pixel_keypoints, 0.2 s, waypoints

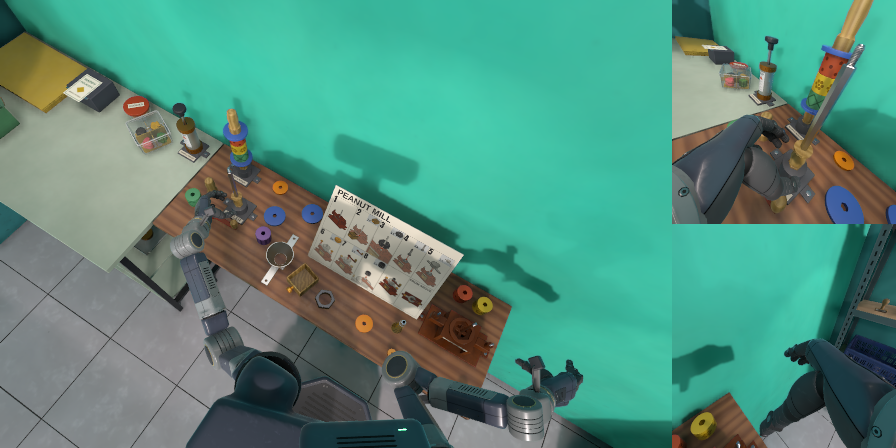R 522 350 977, 13 -15 98, 99 3 -13, 96, tips 15 -12 123, 21 106 124, 4 106 125, -13 107 122, -28 104 102. L -351 -62 1267, 55 -11 83, 59 75 -29, 53, tips 14 -13 124, 24 -82 126, 6 -81 126, -10 -42 59, -22 -40 53. Base. Camera 1245, 9 -42 -90

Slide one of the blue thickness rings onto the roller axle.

R728747500682704500731709500 L363485477404500474386461484t500522500i500479500m500478500r500501504l501501504 B500500500
